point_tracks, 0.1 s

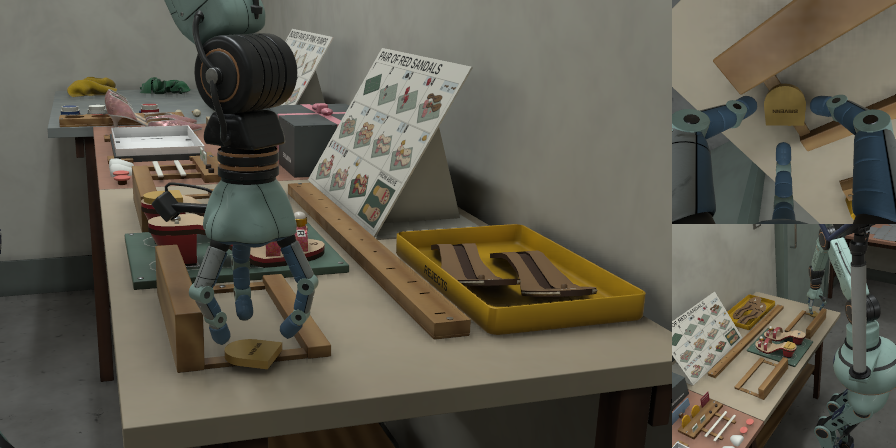R -87 99 877, -1 97 26, 69 -18 70, 61, tips 0 -39 146, 33 19 147, -33 19 147. Base. Camera 377, 1 -96 -27
0: (248.3, 205.6, 0.845)
1: (219.8, 329.5, 0.849)
2: (279.6, 308.9, 0.905)
3: (0.000, -0.039, 0.146)
4: (0.033, 0.019, 0.147)
5: (-0.033, 0.019, 0.147)
base: (0.000, 0.000, 0.000)

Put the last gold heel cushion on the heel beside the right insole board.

0: (248.3, 209.2, 0.847)
1: (220.0, 332.8, 0.851)
2: (279.5, 312.1, 0.907)
3: (0.000, -0.038, 0.146)
5: (-0.033, 0.019, 0.146)
